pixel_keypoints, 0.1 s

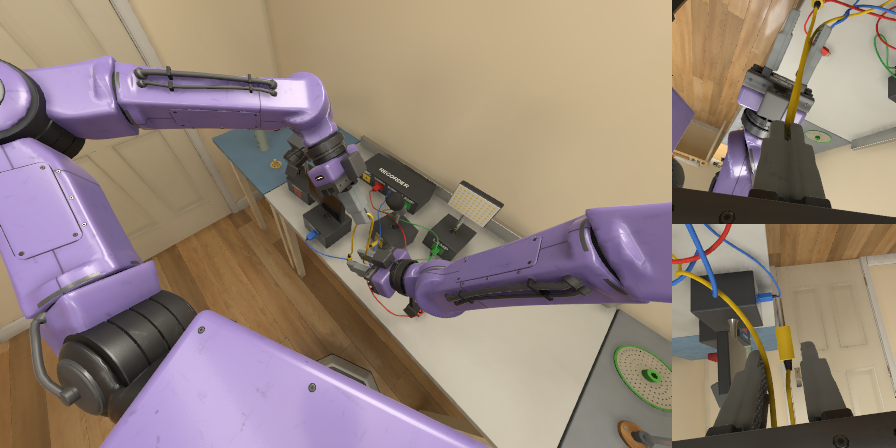R 54 89 555, -59 -9 80, -67 62 -42, 30. L 50 -15 439, 47 81 36, 53 -58 61, 3. Base. Camera 709, 0 -58 -81

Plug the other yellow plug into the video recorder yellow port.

R553569538521540531510561532 L496401502528482497523490505 B500500500
